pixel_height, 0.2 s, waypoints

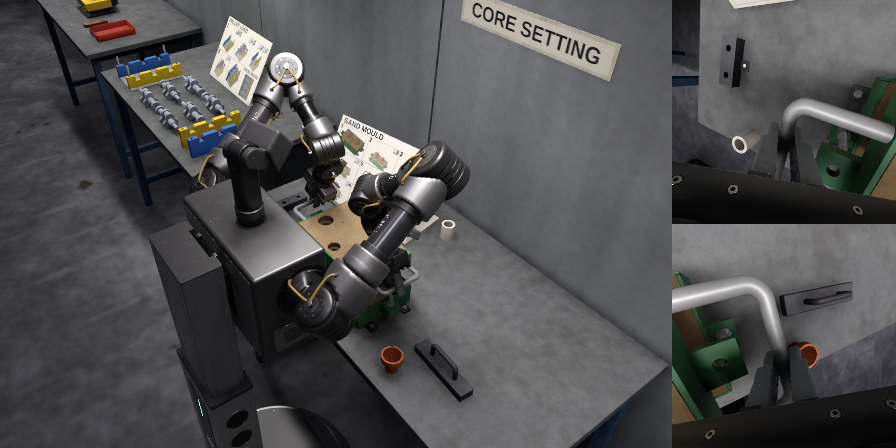R 147 1095 1046, 24 91 -34, 52 -42 -75, 14. L -80 1097 1435, -23 92 33, 52 40 -75, 14. Base. Camera 1269, -1 64 77, 100 1 0

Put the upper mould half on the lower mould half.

R401290176499500500486 L316199177502500501487 B497500503
